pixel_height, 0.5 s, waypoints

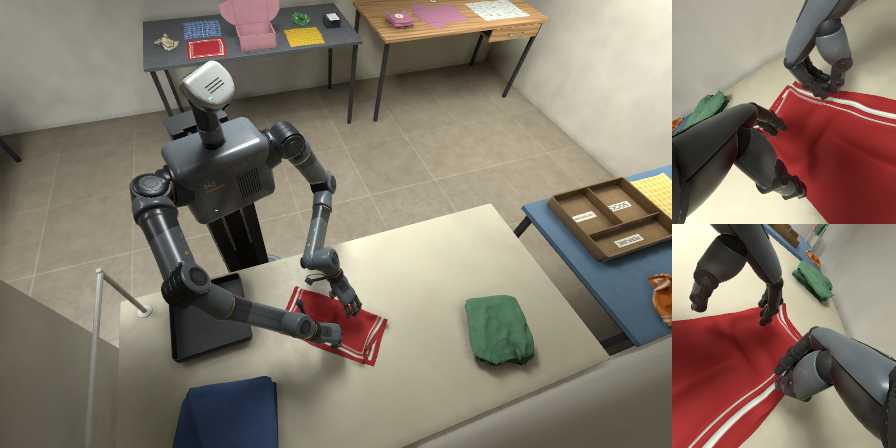R 22 1202 370, -1 100 1, 100 1 5, 0, tips 16 39 123, 24 56 126, 6 55 125, -13 56 122. L 66 1199 492, -1 100 0, -70 0 71, 83, tips 17 2 124, 28 -95 125, 6 -101 125, -17 -101 121. Base. Camera 1252, 3 81 59, 100 -4 0

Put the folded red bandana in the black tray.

R329337050500500500553t501473500i502526499m500526500r497525500 L340304053499500500471t500486500i499514500m500516500r501515500 B500500500
